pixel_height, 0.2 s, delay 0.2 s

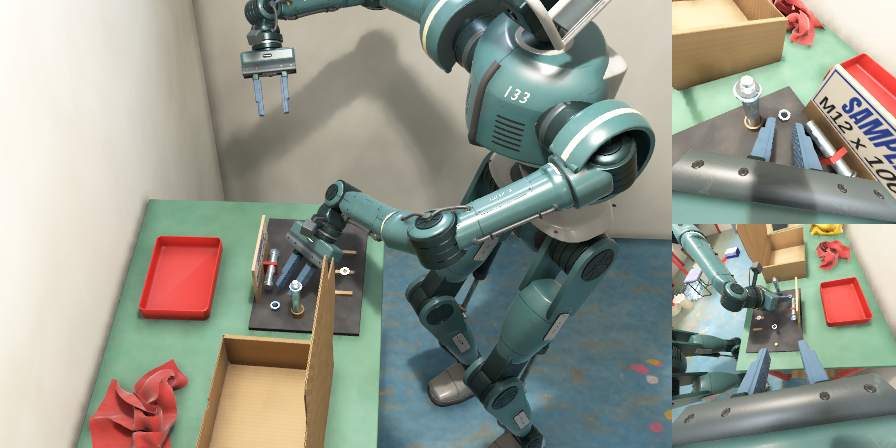R -158 1162 1429, 9 66 -74, -99 4 -9, 40. L -129 1365 1120, -55 65 -52, -68 0 73, 25. Base. Camera 1413, -2 73 69, 100 2 0

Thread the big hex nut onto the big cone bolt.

R273108251 L285289042499503501500 B500500500
